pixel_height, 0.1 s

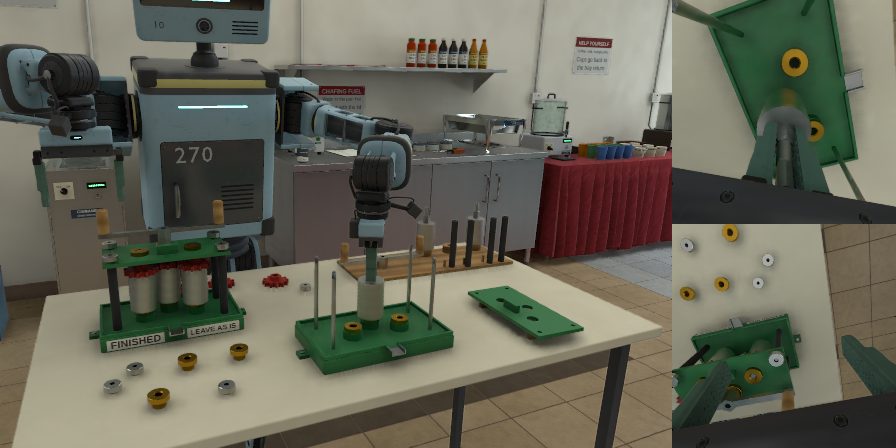R -444 214 930, 0 100 0, -92 1 -39, 110. L 78 391 1036, 1 100 0, -12 0 -99, 16. Base. Camera 540, 0 27 96, 100 -1 0

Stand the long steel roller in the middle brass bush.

R083196327 L370272150500500500512 B500500500
